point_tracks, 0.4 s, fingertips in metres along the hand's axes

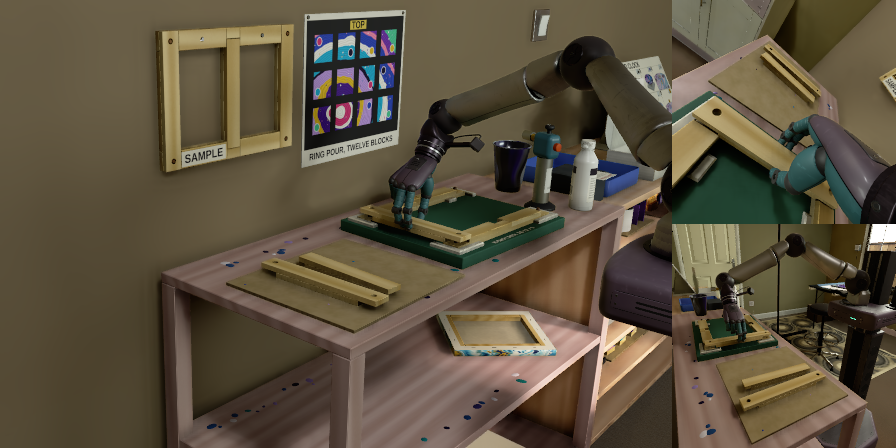R 163 -8 1758, -5 95 32, -66 21 -72, 32, tips 16 23 124, 24 70 125, 6 70 125, -10 43 56, -22 42 51. Base. Camera 584, 3 -95 -31
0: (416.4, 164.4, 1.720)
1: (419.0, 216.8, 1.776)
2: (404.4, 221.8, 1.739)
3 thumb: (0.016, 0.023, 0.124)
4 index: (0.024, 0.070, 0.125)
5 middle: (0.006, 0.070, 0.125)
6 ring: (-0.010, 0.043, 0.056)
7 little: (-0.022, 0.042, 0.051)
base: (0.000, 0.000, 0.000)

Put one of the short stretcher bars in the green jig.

0: (414.5, 168.6, 1.724)
1: (416.0, 221.4, 1.775)
2: (404.9, 225.0, 1.749)
3 thumb: (0.016, 0.047, 0.117)
4 index: (0.023, 0.058, 0.122)
5 middle: (0.006, 0.060, 0.122)
